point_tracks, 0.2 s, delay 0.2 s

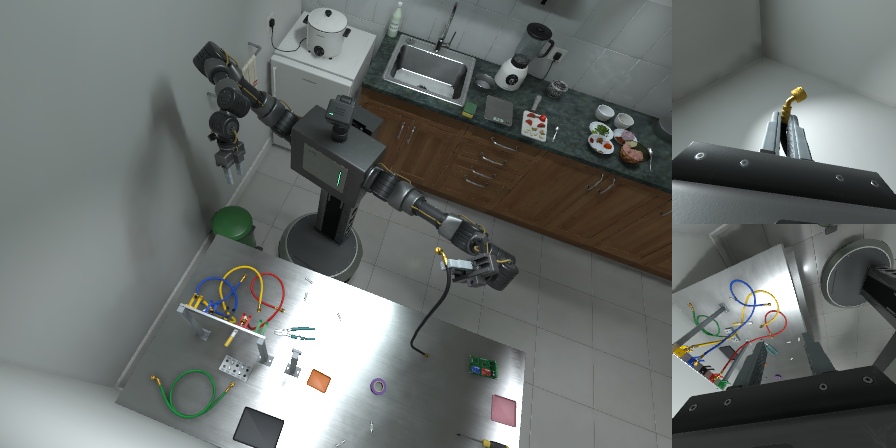R -370 -174 1338, -2 72 69, 40 -63 67, 50. L 275 100 891, -83 -17 -53, -55 37 75, 10. Base. Camera 1575, 12 -48 -87
0: (228.1, 147.1, 1.254)
1: (228.3, 180.7, 1.314)
2: (239.5, 170.3, 1.361)
10: (478.4, 269.0, 0.954)
11: (442.8, 265.8, 0.903)
12: (452.4, 262.2, 0.880)
base: (0.000, 0.000, 0.000)

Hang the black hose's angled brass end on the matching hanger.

0: (227.9, 147.1, 1.254)
1: (228.2, 180.7, 1.314)
2: (239.4, 170.3, 1.361)
10: (433.7, 266.1, 0.948)
11: (399.8, 252.8, 0.890)
12: (406.2, 250.1, 0.877)
